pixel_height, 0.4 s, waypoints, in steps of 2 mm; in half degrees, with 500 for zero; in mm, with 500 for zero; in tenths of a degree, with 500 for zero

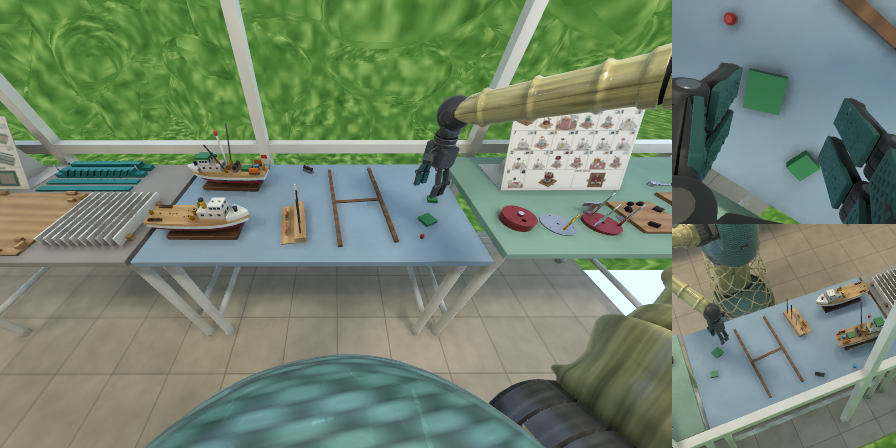R 312 442 625, 0 100 0, -42 0 91, 66. Base. Camera 1408, 0 71 71, 100 0 0

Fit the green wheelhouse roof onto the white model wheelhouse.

R431204439500495499500 B500500500
